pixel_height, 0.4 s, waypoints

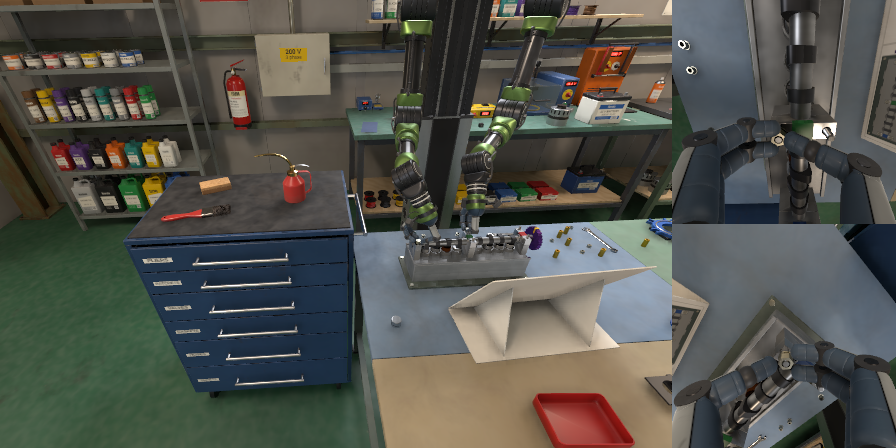R 262 644 847, 0 100 1, -75 0 66, 13, tips 0 -15 129, 12 15 131, -12 14 130. L 443 646 904, 0 100 1, -7 1 -100, 3, tips 0 8 129, 12 -12 130, -12 -12 130. Base. Camera 802, -1 56 83, 100 2 0

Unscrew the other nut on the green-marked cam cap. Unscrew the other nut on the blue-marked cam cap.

R417242156499518501492t500501500i500492500m500499500 L468231157500385499497t500492494i500507497m500509497 B500500500
